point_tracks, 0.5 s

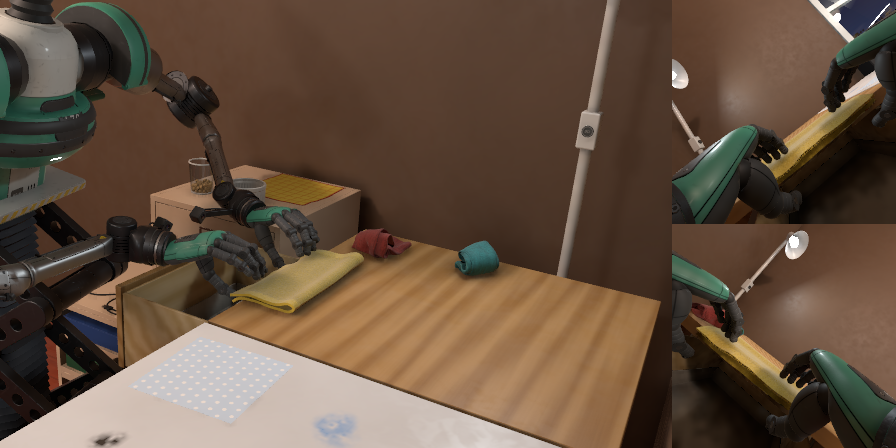R -153 96 1180, 69 72 12, 71 -62 -33, 54, tips 14 12 125, 21 81 126, 4 81 125, -13 82 122, -28 84 109. L -83 65 1303, 47 84 -26, -52 51 69, 54, tips 15 -12 124, 21 -82 125, 4 -82 125, -12 -82 121, -27 -85 110. Base. Camera 670, 7 -94 -33
0: (194.5, 228.9, 1.167)
1: (230.3, 292.7, 1.193)
2: (259.5, 266.6, 1.168)
3: (0.014, 0.012, 0.125)
4: (0.021, 0.081, 0.126)
5: (0.004, 0.081, 0.125)
6: (-0.013, 0.082, 0.122)
7: (-0.028, 0.084, 0.109)
10: (262.3, 204.1, 1.335)
11: (281.6, 266.9, 1.329)
12: (300.4, 248.2, 1.277)
13: (0.015, -0.012, 0.124)
14: (0.021, -0.082, 0.125)
15: (0.004, -0.082, 0.125)
16: (-0.012, -0.082, 0.121)
17: (-0.027, -0.085, 0.110)
base: (0.000, 0.000, 0.000)

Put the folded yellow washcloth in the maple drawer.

0: (205.1, 232.6, 1.156)
1: (239.7, 298.1, 1.183)
2: (272.2, 269.3, 1.156)
3: (0.014, 0.009, 0.125)
4: (0.021, 0.085, 0.126)
5: (0.004, 0.085, 0.125)
6: (-0.013, 0.086, 0.122)
7: (-0.028, 0.088, 0.109)
10: (272.2, 207.5, 1.324)
11: (290.8, 271.7, 1.321)
12: (312.1, 251.1, 1.264)
13: (0.015, -0.009, 0.124)
14: (0.021, -0.085, 0.125)
15: (0.004, -0.085, 0.126)
16: (-0.012, -0.086, 0.121)
17: (-0.027, -0.088, 0.110)
